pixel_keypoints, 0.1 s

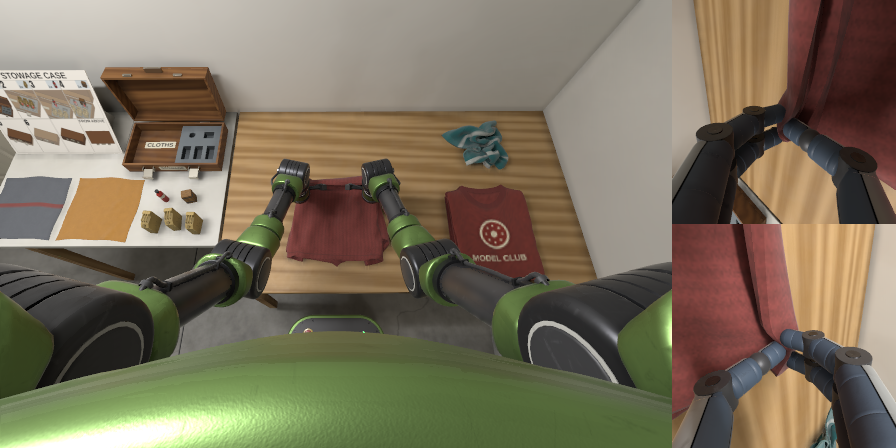R 114 -152 1077, 0 -35 94, 0 -94 -35, 0, tips 0 -7 145, 12 5 146, -12 7 147. L -114 -151 1077, 1 -35 94, 0 94 35, 0, tips 0 7 144, 12 -7 147, -12 -7 147. Base. Head 0 68. Camera 1021, 0 -37 -93

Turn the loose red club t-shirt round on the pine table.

R535447498531439498531431498t500529482i500479489m500476487 L463448498467442500467429496t500473483i500523487m500525486 B499500500
